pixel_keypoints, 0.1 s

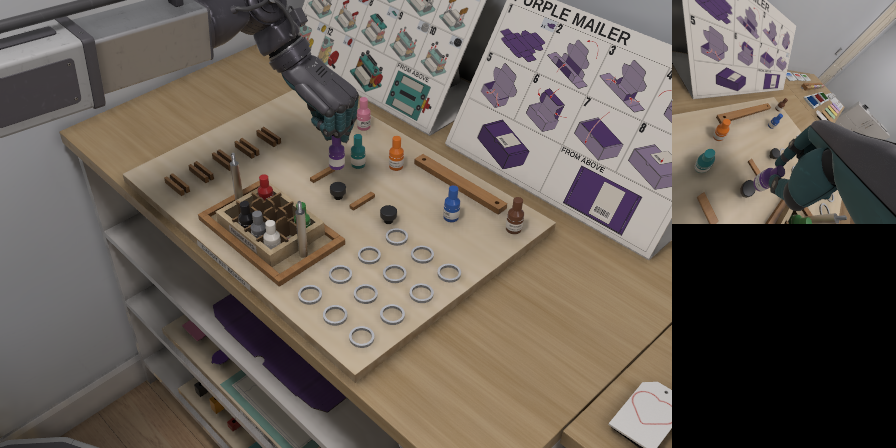R -2 -139 1236, 3 75 66, 89 29 -36, 0, tips 18 36 122, 21 62 122, 5 29 74, -9 31 82, -18 33 72. Base. Camera 868, -3 -74 -67

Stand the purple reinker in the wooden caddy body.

R471291479468389480480395480t501506498i500494498m500500501r500500500l500500500 B500500500
